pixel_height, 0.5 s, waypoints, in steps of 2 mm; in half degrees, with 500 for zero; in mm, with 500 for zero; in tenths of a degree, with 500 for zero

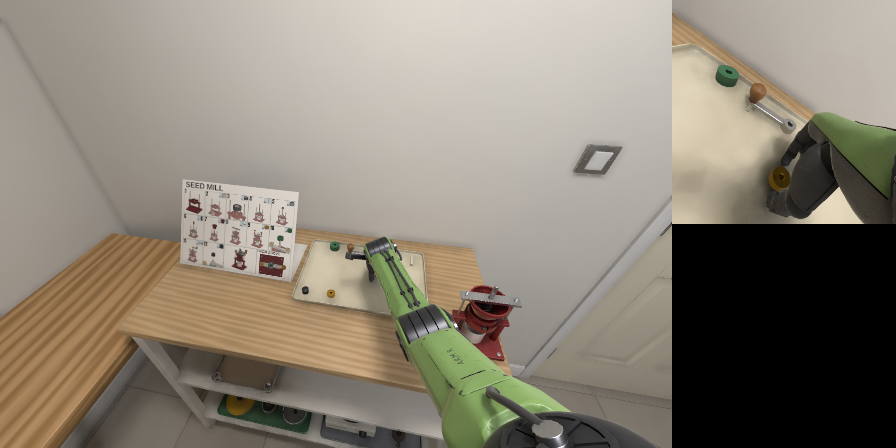R 124 700 647, 0 100 0, 22 0 98, 23, tips 15 21 124, 15 73 126, 6 43 74, -10 40 66. Base. Camera 1581, 0 61 80, 100 0 0

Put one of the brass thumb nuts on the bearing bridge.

R371272440500500500492t500506500i500493500m500500500r500500500 B500500501
